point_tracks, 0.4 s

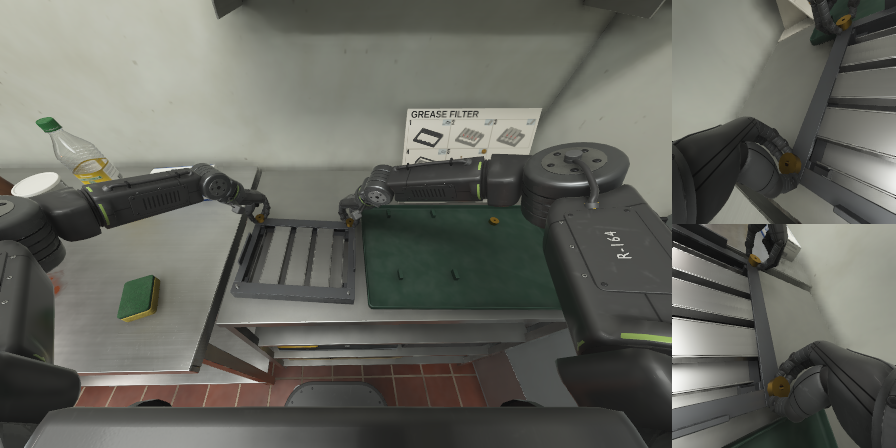R 44 -7 679, 8 70 71, -67 -49 56, 20, tips 13 23 104, 20 56 106, 5 55 105, -8 33 50, -18 33 45. L -235 -20 689, -7 70 71, -58 55 -60, 20, tips 11 -23 104, 19 -56 105, 5 -55 105, -8 -33 49, -18 -33 45. Base. Head 0 50. Camera 573, 0 -63 -77
0: (347.9, 189.0, 0.594)
1: (354.2, 224.1, 0.668)
2: (344.9, 217.7, 0.691)
3: (0.013, 0.023, 0.104)
4: (0.020, 0.056, 0.106)
5: (0.005, 0.055, 0.105)
6: (-0.008, 0.033, 0.050)
7: (-0.018, 0.033, 0.045)
10: (251.1, 184.2, 0.605)
11: (253.3, 219.9, 0.677)
12: (263.6, 213.0, 0.702)
13: (0.011, -0.023, 0.104)
14: (0.019, -0.056, 0.105)
15: (0.005, -0.055, 0.105)
16: (-0.008, -0.033, 0.049)
17: (-0.018, -0.033, 0.045)
base: (0.000, 0.000, 0.000)
head: (0.000, 0.880)

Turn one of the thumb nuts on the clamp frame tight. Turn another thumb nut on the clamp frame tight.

0: (353.3, 188.5, 0.596)
1: (349.0, 223.6, 0.672)
2: (350.8, 218.1, 0.689)
3: (0.014, 0.036, 0.100)
4: (0.019, 0.049, 0.104)
5: (0.005, 0.049, 0.103)
6: (-0.008, 0.034, 0.049)
7: (-0.018, 0.034, 0.044)
10: (252.3, 187.6, 0.597)
11: (255.1, 216.2, 0.689)
12: (263.4, 217.2, 0.690)
13: (0.013, -0.036, 0.100)
14: (0.018, -0.047, 0.103)
15: (0.005, -0.051, 0.103)
16: (-0.009, -0.033, 0.048)
17: (-0.018, -0.034, 0.043)
